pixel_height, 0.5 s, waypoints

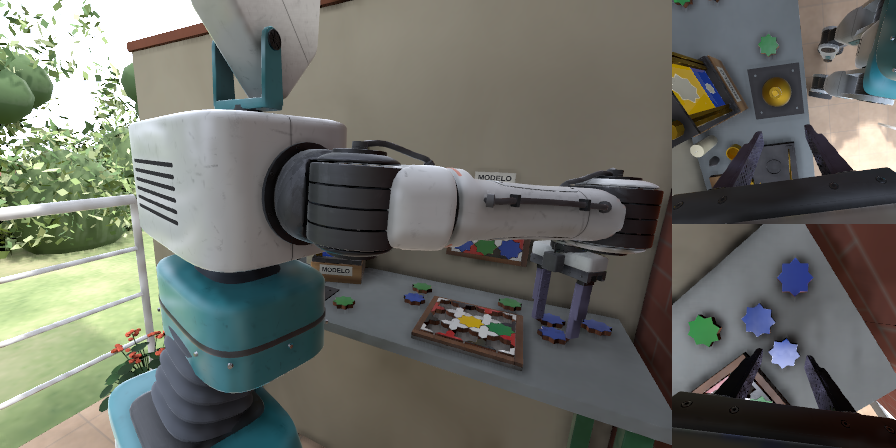R 478 351 630, -1 100 0, 26 0 -96, 71. L -149 200 851, 0 100 0, -48 0 -88, 70. Base. Camera 390, 0 22 98, 100 -2 0

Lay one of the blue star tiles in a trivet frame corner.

R553326025500499499500 L279225190500500500500 B500500500
